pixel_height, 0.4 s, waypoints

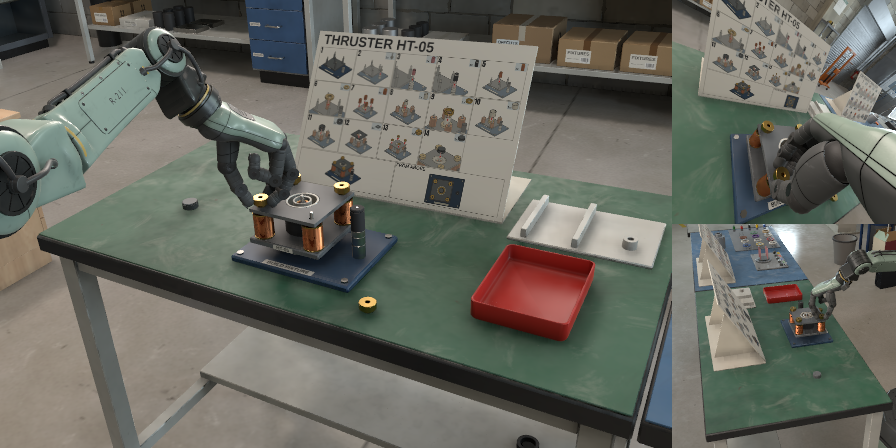R -143 454 952, 0 100 1, 95 0 33, 15, tips 20 40 148, 31 73 150, 8 75 150, -14 51 67. Base. Camera 565, -2 47 88, 100 5 0

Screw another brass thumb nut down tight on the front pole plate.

R258194110499574500486t501515495i498492497m500490496r500500500 B500500500
